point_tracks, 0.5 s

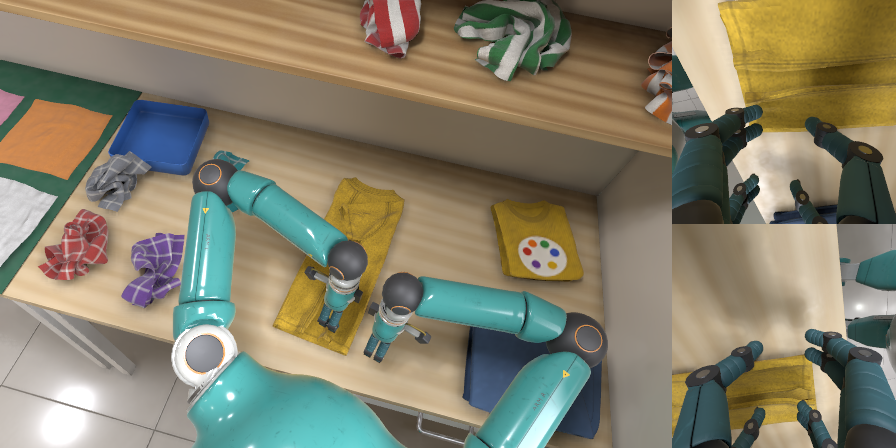R 99 248 1015, -7 54 84, -48 72 -51, 46, tips 0 -32 146, 12 31 147, -12 31 147. L 5 191 1042, -7 53 84, 49 -72 49, 47, tips 0 32 146, 12 -31 147, -12 -32 147. Base. Camera 1842, 6 -53 -84
0: (390.4, 316.9, 0.915)
1: (387.2, 325.1, 1.032)
2: (374.2, 350.8, 0.998)
3: (0.000, -0.032, 0.146)
4: (0.012, 0.031, 0.147)
5: (-0.012, 0.031, 0.147)
10: (341.7, 286.2, 0.941)
11: (344.6, 296.9, 1.058)
12: (330.0, 321.3, 1.025)
13: (0.000, 0.032, 0.146)
14: (0.012, -0.031, 0.147)
15: (-0.012, -0.032, 0.147)
base: (0.000, 0.000, 0.000)

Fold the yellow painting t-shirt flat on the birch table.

0: (390.1, 317.0, 0.915)
1: (387.1, 325.1, 1.032)
2: (374.0, 351.0, 0.998)
4: (0.012, 0.030, 0.147)
10: (341.5, 286.2, 0.940)
11: (344.6, 296.9, 1.058)
12: (329.8, 321.4, 1.025)
13: (0.000, 0.033, 0.146)
14: (0.012, -0.032, 0.147)
base: (-0.017, 0.030, 0.181)
